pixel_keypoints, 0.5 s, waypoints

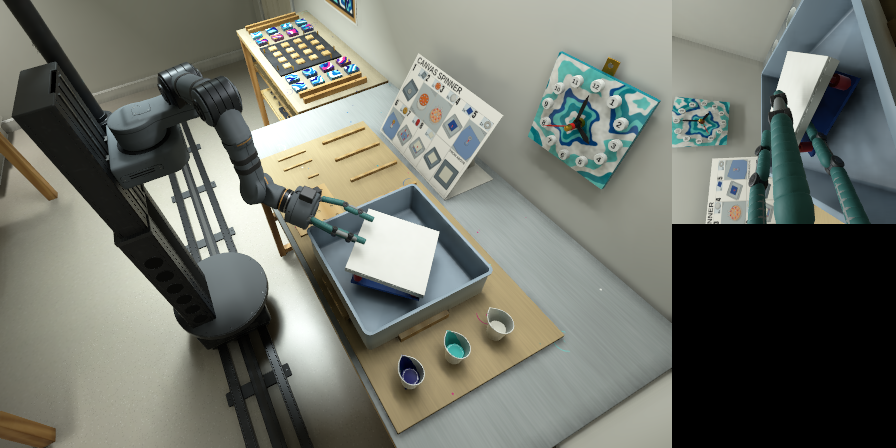R 69 23 970, 92 39 -3, -39 92 -8, 68. Base. Camera 1737, -9 -63 -77

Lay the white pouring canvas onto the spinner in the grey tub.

R486486499536488507518545505
